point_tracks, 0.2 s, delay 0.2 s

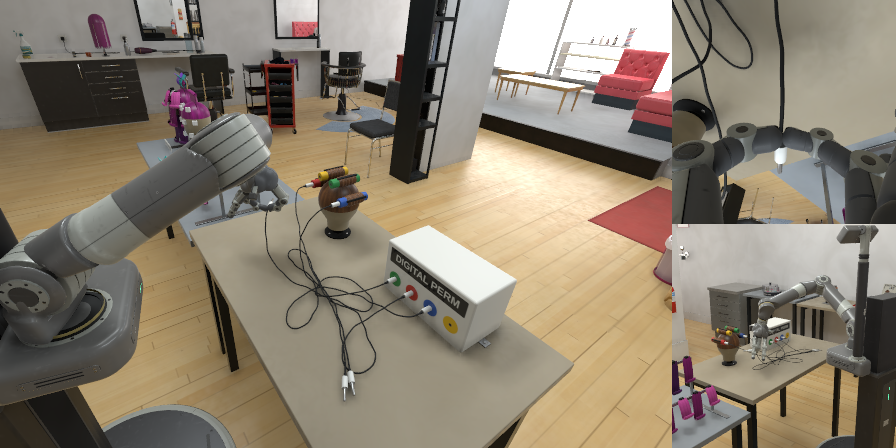R -223 -47 1153, 5 69 72, -100 -2 9, 0, tips 0 -14 158, 30 114 165, 0 8 161, -30 116 165. Camera 724, 3 -85 -52
0: (258.8, 179.8, 1.066)
1: (269.5, 208.6, 1.152)
2: (263.5, 208.5, 1.154)
3: (0.000, -0.014, 0.158)
4: (0.030, 0.114, 0.165)
5: (0.000, 0.008, 0.161)
6: (-0.030, 0.116, 0.165)

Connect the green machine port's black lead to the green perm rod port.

0: (271.6, 168.1, 1.037)
1: (283.1, 199.7, 1.117)
2: (278.4, 197.8, 1.126)
3: (0.000, -0.011, 0.157)
4: (0.030, 0.117, 0.163)
5: (0.000, 0.003, 0.158)
6: (-0.030, 0.119, 0.162)
